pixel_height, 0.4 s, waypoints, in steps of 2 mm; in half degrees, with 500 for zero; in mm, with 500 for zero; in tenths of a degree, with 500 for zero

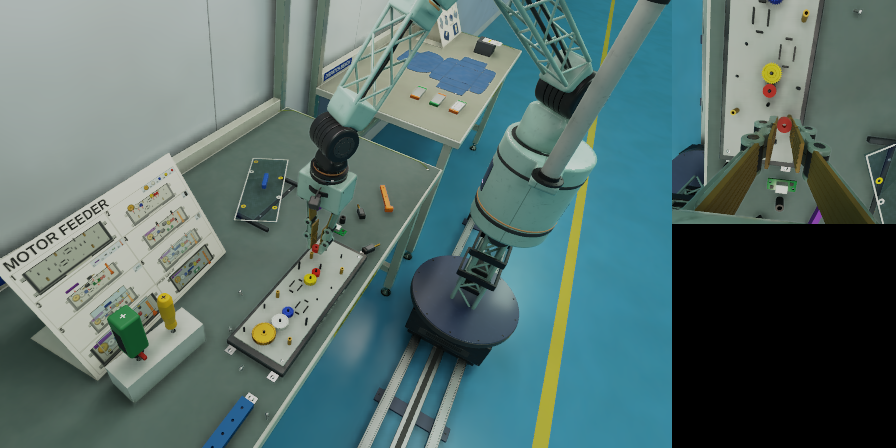R 58 819 797, 0 100 2, -87 -1 49, 21. Base. Camera 1705, 9 68 73, 99 -13 0

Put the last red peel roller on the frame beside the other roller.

R322254438498501499496 B500500500
